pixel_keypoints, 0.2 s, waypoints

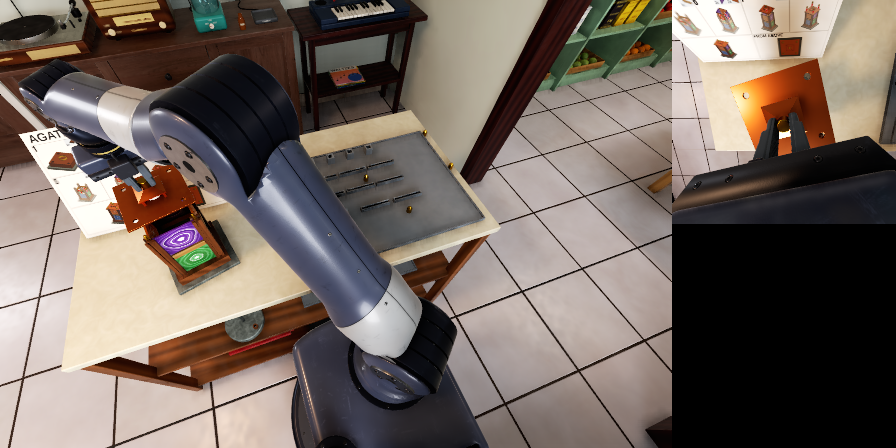R -398 -87 614, -10 41 91, 83 -47 31, 17. Base. Camera 757, 0 -55 -84

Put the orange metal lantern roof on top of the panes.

R280396482307454490318447481 B500500500
